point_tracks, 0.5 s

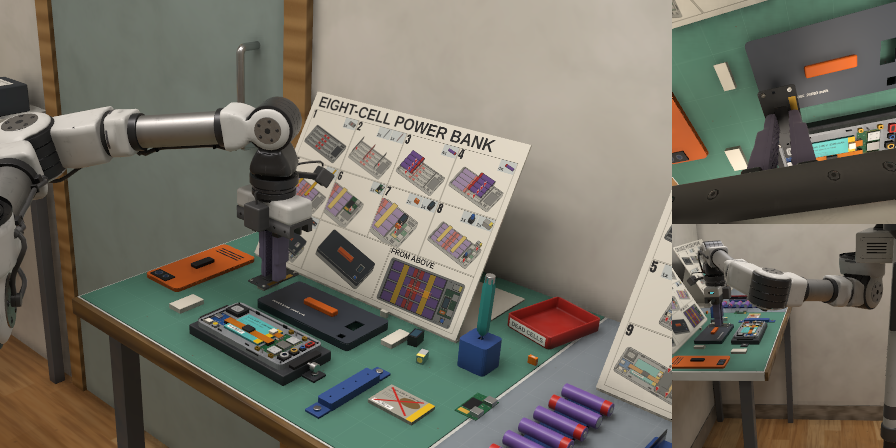R -92 68 1267, -3 92 38, 74 28 -61, 13. Base. Camera 1466, 3 -92 -38
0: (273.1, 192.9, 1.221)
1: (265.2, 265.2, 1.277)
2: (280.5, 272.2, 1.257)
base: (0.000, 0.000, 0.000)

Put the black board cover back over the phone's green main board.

0: (281.0, 232.6, 1.108)
1: (275.1, 312.0, 1.159)
2: (285.5, 317.1, 1.147)
